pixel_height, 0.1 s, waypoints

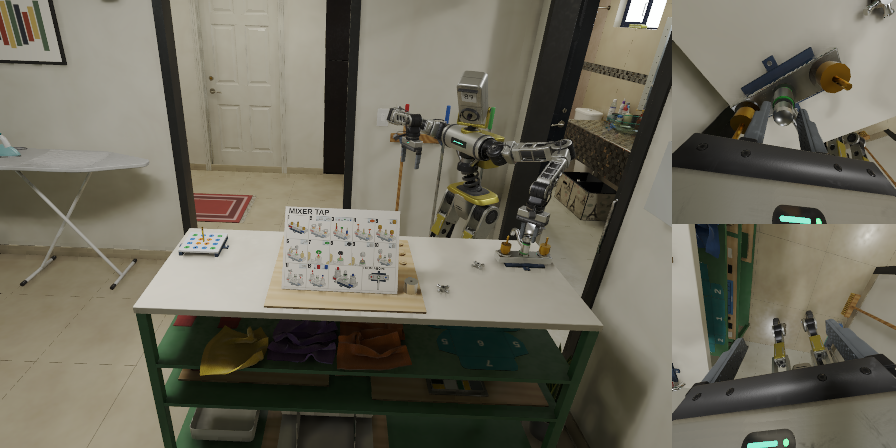R 384 665 2053, 0 100 0, -42 0 91, 110. L 808 810 1568, 0 100 0, -73 0 68, 37. Base. Camera 927, 1 44 90, 100 -3 0

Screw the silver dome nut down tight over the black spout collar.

R409162263 L527237118500443500500 B499500500
